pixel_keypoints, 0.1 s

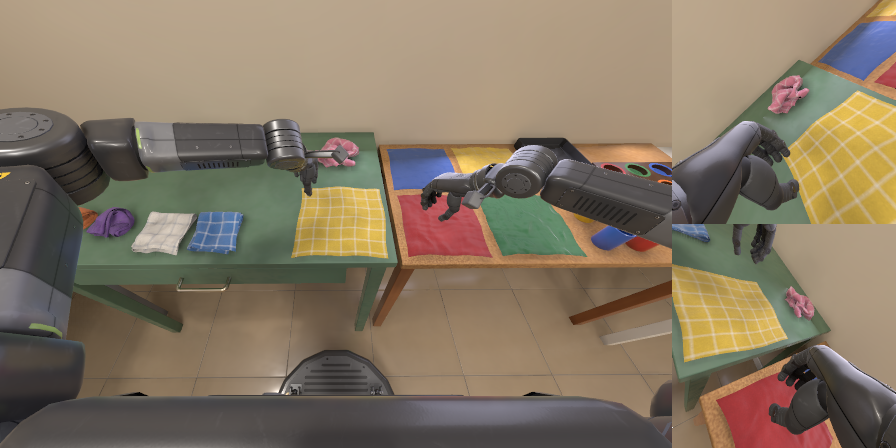R 257 -34 608, 0 60 80, -57 -66 50, 33, tips 15 23 124, 21 71 126, 4 72 125, -13 72 122, -28 74 109. L -69 -105 637, 0 60 80, -10 79 -60, 33, tips 15 -23 124, 21 -71 125, 4 -72 125, -13 -72 122, -28 -74 109. Base. Head 0 52. Camera 1417, 0 -60 -80

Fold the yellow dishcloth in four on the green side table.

R608424507599488502582466510t500500500i500500500m500500500r500500500l500500500 L469385499472455495475431503t500500500i500500500m500500500r500500500l500500500 B500500500
